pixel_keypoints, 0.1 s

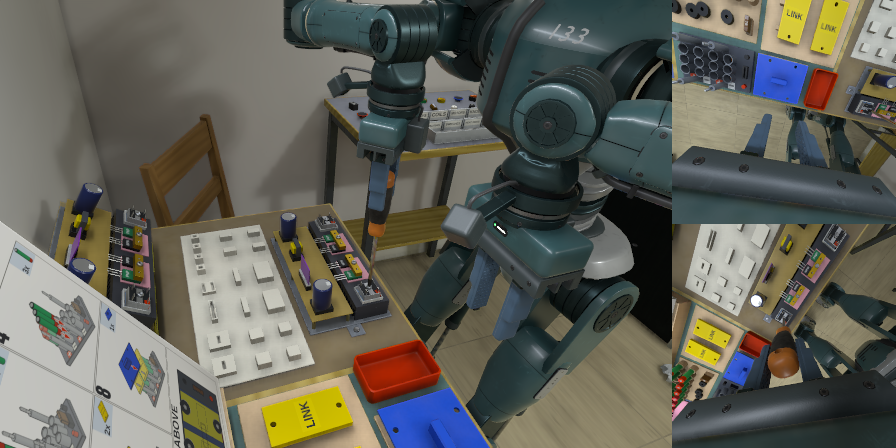R 64 -41 626, -6 83 56, 41 -49 77, 32. L 158 88 456, -6 83 56, -35 -54 76, 34. Base. Camera 534, 6 -83 -56

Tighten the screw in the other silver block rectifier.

R556329499546465506543443494 L689480500 B500500500
